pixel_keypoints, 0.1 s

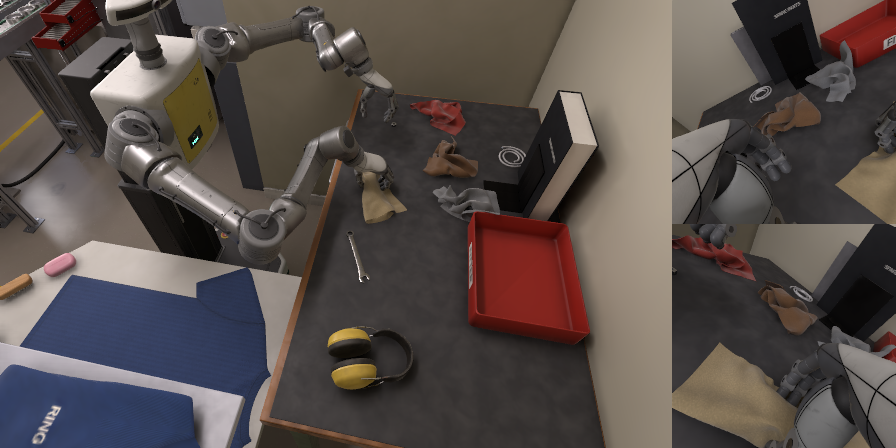R 113 -132 1229, 1 55 83, 99 -11 6, 45, tips 14 21 134, 25 82 135, 7 83 135, -11 82 131. L 130 -351 1259, -9 72 69, -99 -14 1, 54, tips 13 -16 134, 25 -86 135, 7 -86 135, -11 -86 132. Base. Camera 1820, -1 -62 -78

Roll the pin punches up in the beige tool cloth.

R537399503526439503541437502t502526494i499485497m500490498r500497500 L545284500526336500552340500t500500500i500501500m500501500r500501500 B500500500
